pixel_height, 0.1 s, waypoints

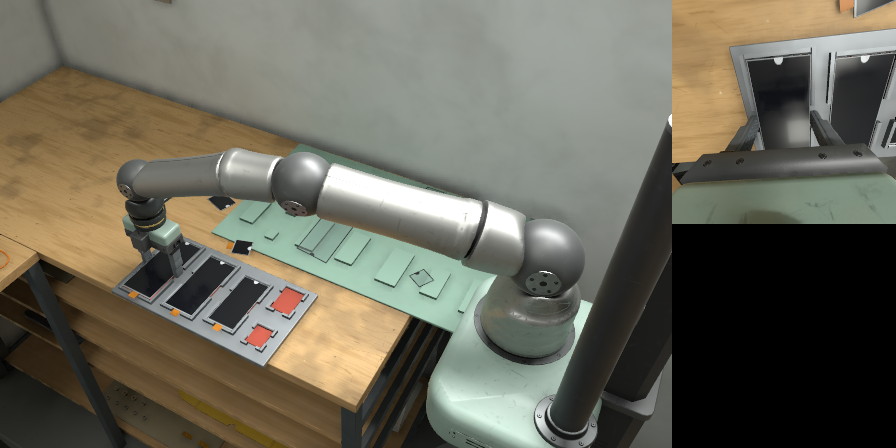R -376 963 910, 0 100 0, 87 0 -50, 73. Base. Camera 990, -1 69 73, 100 1 0

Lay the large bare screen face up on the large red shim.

R161263024500499500510 B500500500
